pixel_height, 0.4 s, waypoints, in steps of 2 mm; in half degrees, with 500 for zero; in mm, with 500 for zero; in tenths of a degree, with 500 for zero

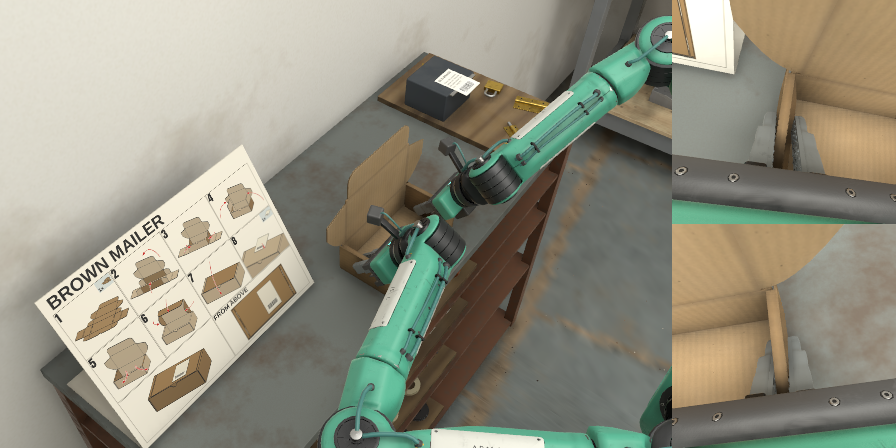R 180 1047 1013, -51 76 40, 61 -1 79, 9. L 56 1024 846, -52 74 42, 60 -2 80, 16. Base. Camera 1891, 0 74 68, 100 0 0

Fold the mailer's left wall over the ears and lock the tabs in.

R422208419501498501491 L356271424497498501493
